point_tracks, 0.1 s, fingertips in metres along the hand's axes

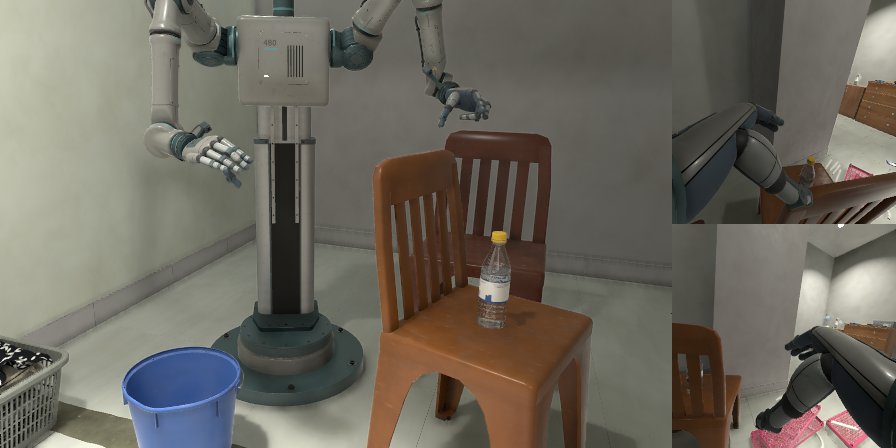R -204 -111 1151, 74 67 6, 36 -31 -88, 93, tips 15 -10 122, 21 103 119, 4 105 123, -13 105 119, -28 101 98. L 326 -273 1376, -26 80 -55, -82 12 56, 93, tips 15 10 122, 23 -103 119, 6 -105 123, -9 -32 82, -19 -33 74. Camera 960, 2 -97 -26
0: (198.1, 133.5, 1.143)
1: (235.3, 181.3, 1.201)
2: (245.7, 160.6, 1.101)
3 thumb: (0.015, -0.010, 0.122)
4 index: (0.021, 0.103, 0.119)
5 middle: (0.004, 0.105, 0.123)
6 ring: (-0.013, 0.105, 0.119)
7 little: (-0.028, 0.101, 0.098)
10: (467.4, 86.4, 1.441)
11: (441.2, 121.9, 1.407)
12: (483.1, 111.8, 1.344)
13 thumb: (0.015, 0.010, 0.122)
14 index: (0.023, -0.103, 0.119)
15 middle: (0.006, -0.105, 0.123)
16 ring: (-0.009, -0.032, 0.082)
17 little: (-0.019, -0.033, 0.074)

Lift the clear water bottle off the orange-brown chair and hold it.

10: (467.5, 86.4, 1.440)
11: (441.5, 121.8, 1.405)
12: (482.8, 111.9, 1.343)
13 thumb: (0.015, 0.003, 0.122)
14 index: (0.023, -0.097, 0.121)
15 middle: (0.006, -0.098, 0.123)
16 ring: (-0.009, -0.031, 0.078)
17 little: (-0.017, -0.033, 0.071)
